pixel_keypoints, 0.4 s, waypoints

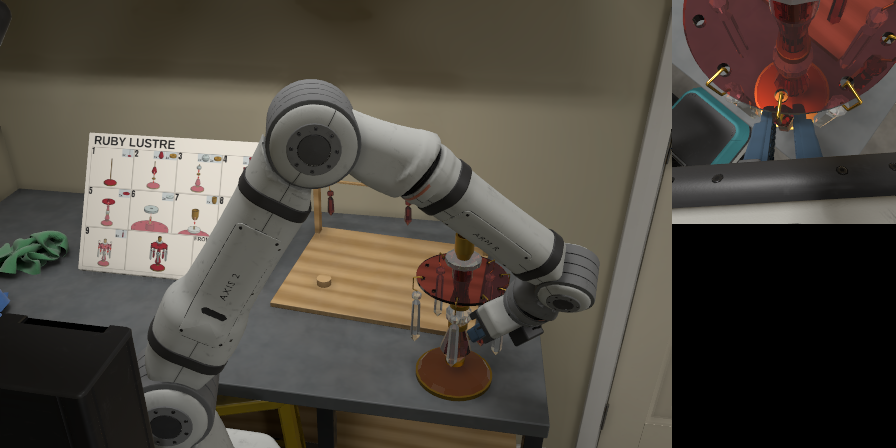R 223 164 1014, -29 43 85, 86 -28 43, 15. Camera 1607, -2 -87 -49

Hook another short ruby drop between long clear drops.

R684624503638665506647659499
